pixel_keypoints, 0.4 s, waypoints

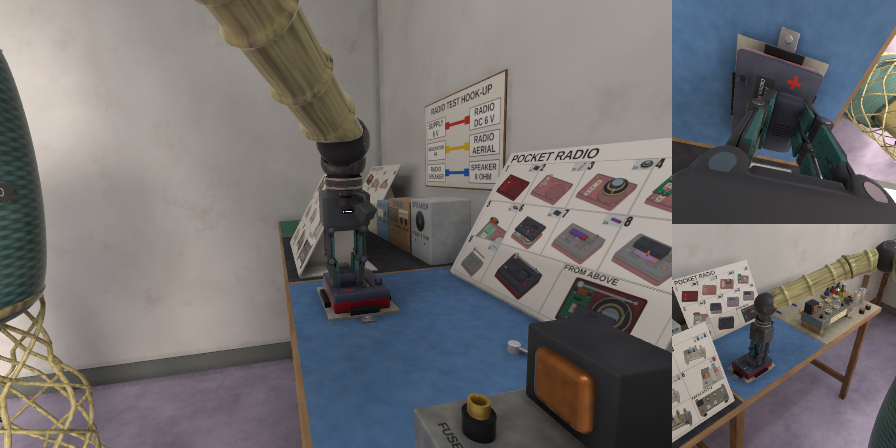R 17 86 611, 2 97 25, -98 7 -17, 30. Camera 239, -5 -99 -15

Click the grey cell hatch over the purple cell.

R507473499524567501492572498
